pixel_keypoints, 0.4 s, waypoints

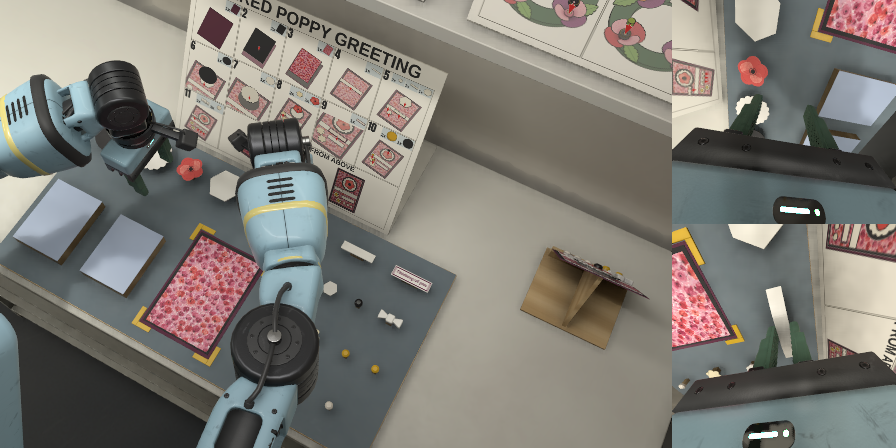R -80 -19 1179, 1 42 91, 47 -80 37, 18. L -292 -84 1168, 0 42 91, -48 79 -37, 59. Base. Camera 1107, 0 -42 -91

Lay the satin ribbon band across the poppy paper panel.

R375512457382572462393546461 L299360500 B500500500
